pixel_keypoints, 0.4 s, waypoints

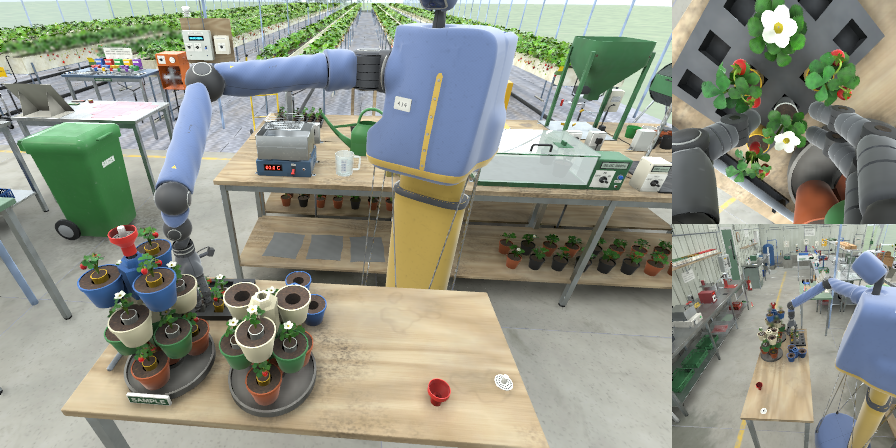R -447 231 1139, 0 84 55, 61 44 -66, 52, tips 0 -38 177, 15 37 179, -15 37 178. Base. Camera 895, 1 -84 -54

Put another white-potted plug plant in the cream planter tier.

R355570513359602514368624509t500499500i500500500m500500500 B500500500
